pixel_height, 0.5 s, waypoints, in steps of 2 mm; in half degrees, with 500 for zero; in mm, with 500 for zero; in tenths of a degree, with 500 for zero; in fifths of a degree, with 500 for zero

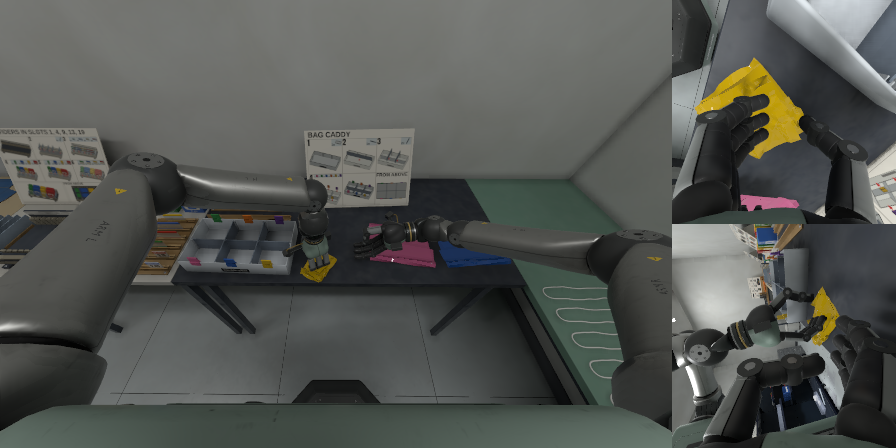R 61 555 422, -98 21 0, 21 98 0, 20, tips 0 27 111, 23 65 147, 0 65 147, -23 65 147. L -74 647 416, -7 98 17, -41 -19 89, 34, tips 0 27 145, 23 -25 146, 0 -25 146, -23 -25 146. Base. Head 0 49. Camera 1430, 0 75 66, 100 0 0

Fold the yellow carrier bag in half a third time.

R355238437500500500501t500500500i500501500m500501500r500501500 L312260391500459500503t500501500i500498500m500497501r500498501
